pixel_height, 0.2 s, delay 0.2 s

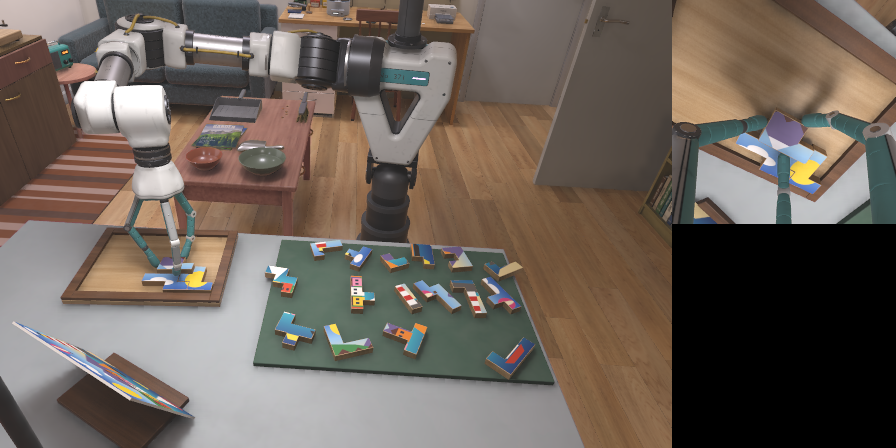R -290 581 680, 2 99 -12, 100 -2 2, 47, tips 0 -29 199, 27 15 199, -27 15 199. Base. Camera 615, 2 58 82, 100 -4 0

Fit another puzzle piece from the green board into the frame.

R171261033496500499505t500497500i503501500m498501500 B500500500
